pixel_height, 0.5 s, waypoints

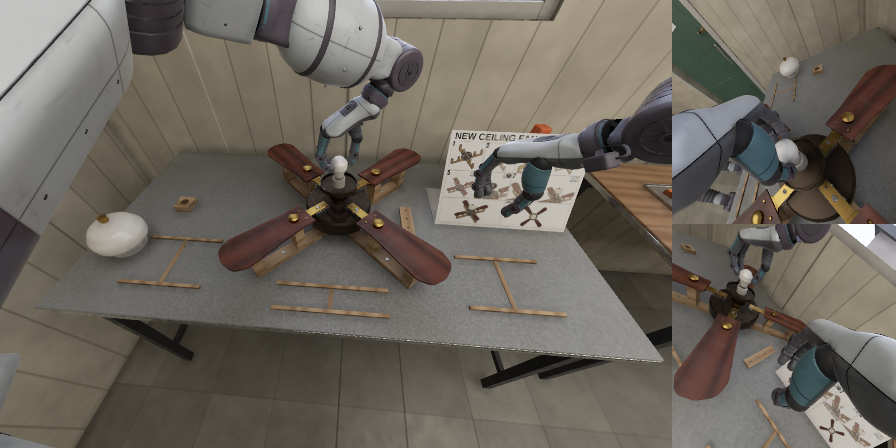R 340 345 379, 0 100 1, -38 -1 93, 43, tips 21 26 153, 34 90 154, 9 90 155. L 11 376 564, 0 100 0, 93 0 36, 41, tips 22 -28 153, 34 -90 155, 9 -89 155. Base. Camera 620, 0 75 67, 100 0 0

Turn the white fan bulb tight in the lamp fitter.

R496198275500500500501t501499500i500500500m500500500 L339161243500514500480t503469491i498519495m500518494 B501500500
